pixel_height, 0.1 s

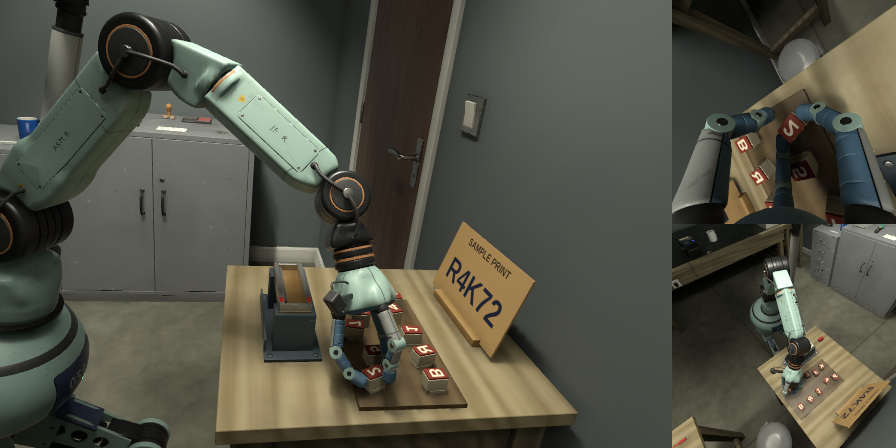R 109 417 539, 31 85 -42, -49 52 70, 31, tips 0 -20 145, 22 11 146, -22 11 146. Base. Camera 458, 4 35 94, 99 -12 0

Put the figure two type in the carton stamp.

R377371042500500500485t500500500i495499499m505499499 B500500500
